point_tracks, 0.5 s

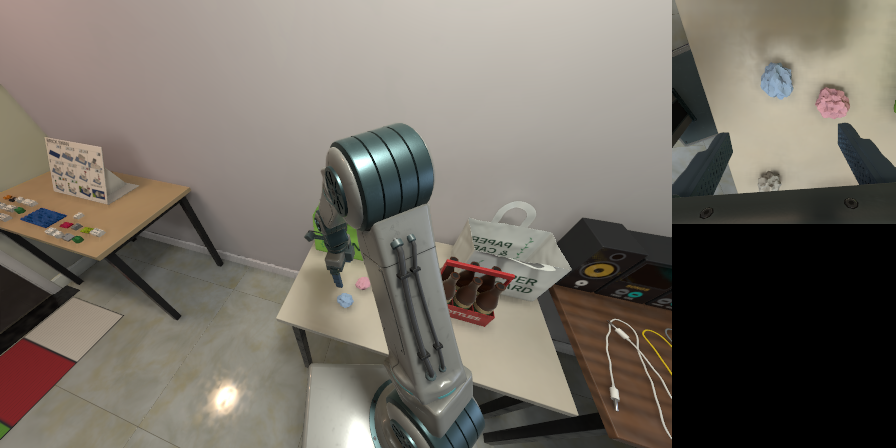R 25 154 741, 17 74 65, 29 -67 69, 90. Base. Head 1 44. Camera 1528, 0 -72 -69
0: (336.4, 245.1, 0.663)
1: (337.8, 284.5, 0.703)
2: (346.9, 257.2, 0.779)
base: (0.000, 0.000, 0.000)
head: (0.016, 0.767)

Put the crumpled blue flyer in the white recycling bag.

0: (336.6, 267.3, 0.722)
1: (338.8, 302.8, 0.760)
2: (347.3, 275.8, 0.836)
